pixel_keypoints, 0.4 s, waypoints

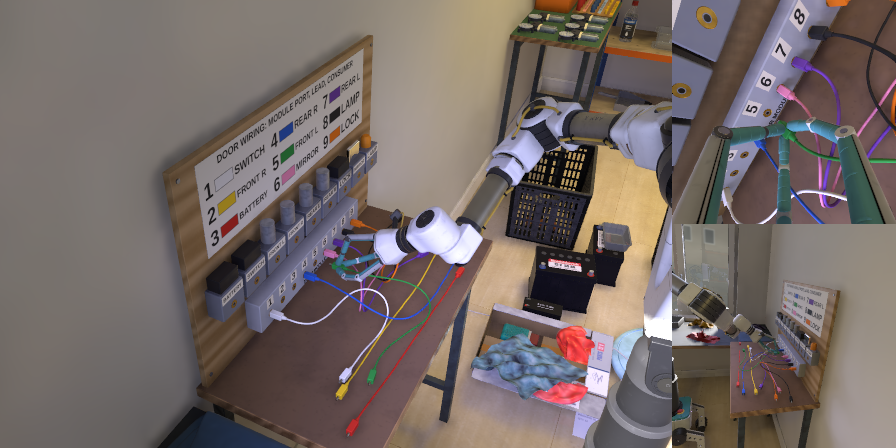R 11 98 1481, -68 30 67, 55 81 20, 6, tips 0 -5 197, 10 5 199, -10 6 199. Base. Camera 1025, 0 -82 -58

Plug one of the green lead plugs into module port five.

R529539507491552505498568506t500501500i476496491m522495491 B500500500
